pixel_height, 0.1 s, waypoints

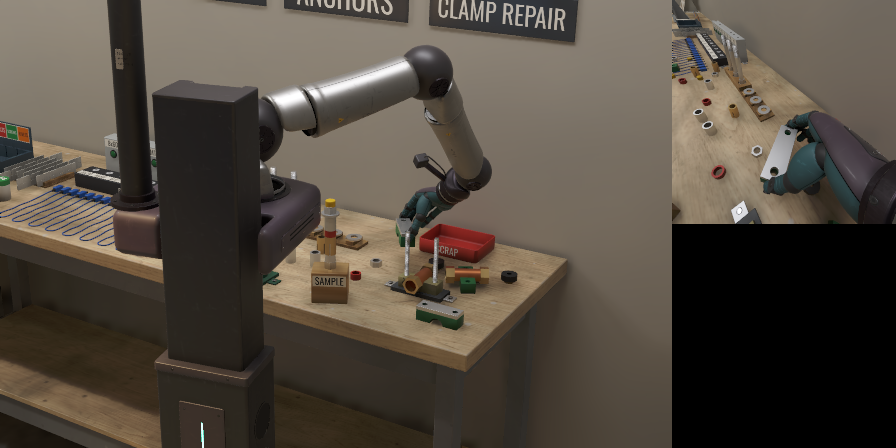R 160 873 2174, -50 86 -4, -9 0 100, 86, tips 15 -1 125, 20 100 125, 3 100 125, -13 94 121, -28 95 107. Base. Camera 969, 0 37 93, 100 0 0

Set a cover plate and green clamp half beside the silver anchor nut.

R404241061500514499485t502551493i499468501m502482500r500500500l500500500 B500500500
